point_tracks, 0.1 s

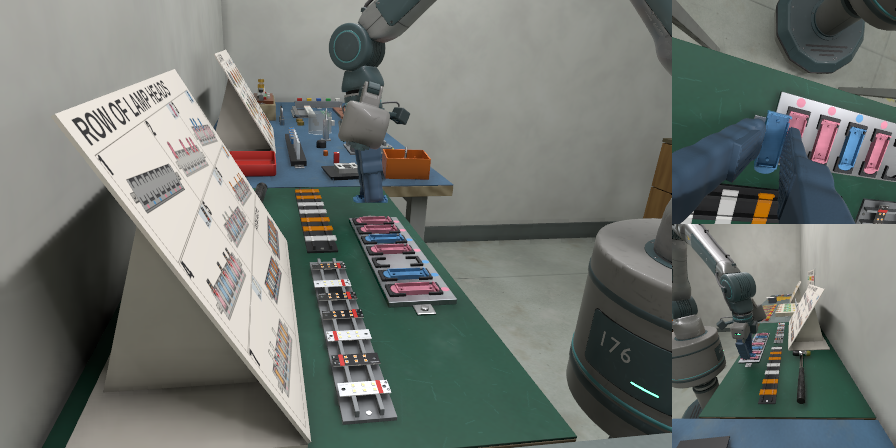R 66 -52 871, 12 97 19, 12 18 -98, 19. Base. Camera 310, 2 -94 -35
0: (364.8, 124.9, 0.848)
1: (370.0, 192.3, 0.890)
2: (374.3, 195.0, 0.852)
base: (0.000, 0.000, 0.000)

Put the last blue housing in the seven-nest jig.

0: (374.7, 132.9, 0.776)
1: (379.2, 205.5, 0.819)
2: (384.2, 209.3, 0.783)
